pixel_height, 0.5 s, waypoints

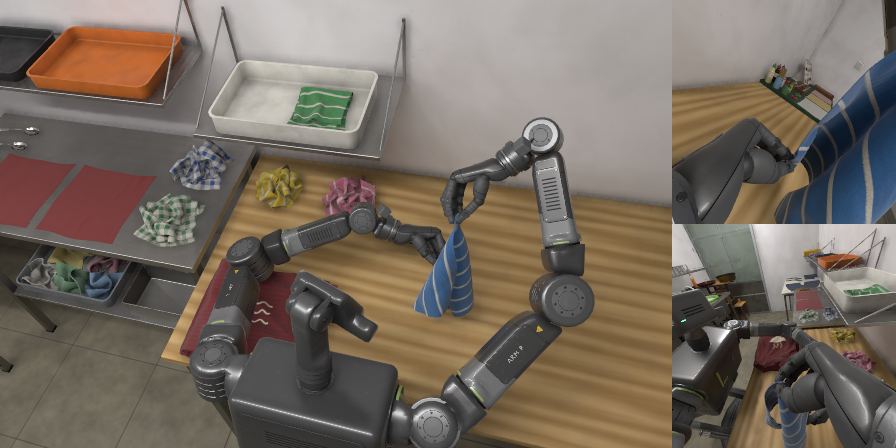R 152 904 722, -33 72 -61, -88 0 48, 0, tips 15 44 122, 22 56 125, 4 56 125, -13 52 122, -27 54 109. L 141 1139 768, 45 43 -78, -87 0 -50, 0, tips 15 -41 125, 22 -51 126, 5 -49 126, -13 -47 122, -28 -49 109. Base. Camera 1293, -8 78 63, 99 10 0

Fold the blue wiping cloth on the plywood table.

R476217384514502495500t502513494i499490496m500495498r500500500l500501500 L425257192516478511500t503475490i497514494m500507496r500500500l500500500 B500501500
